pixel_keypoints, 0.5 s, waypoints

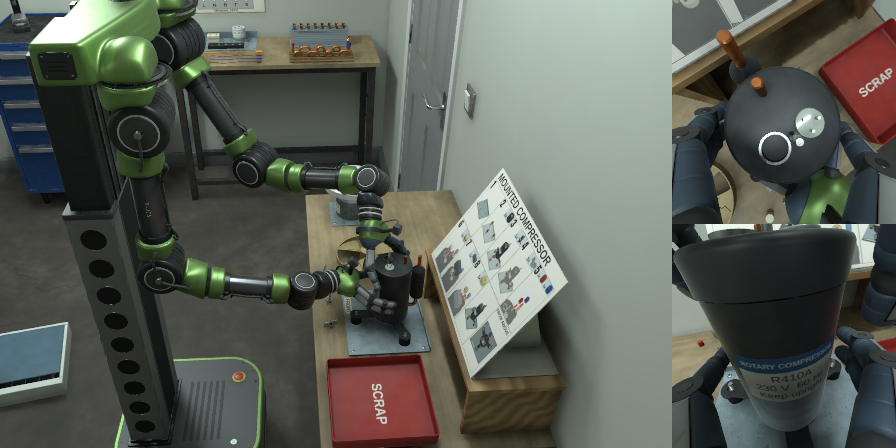R 141 172 1614, 98 21 2, -11 59 -80, 113, tips 0 -66 145, 12 65 147, -12 65 147. L 139 122 1582, 40 87 28, -59 48 -65, 113, tips 0 66 145, 12 -65 147, -12 -64 147. Base. Camera 2017, 1 -81 -59

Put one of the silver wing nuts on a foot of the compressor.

R484576499531564500528618496t500499500i500500500m500500500 L526478490529562488558519491t500501500i500500500m500500500 B500500500
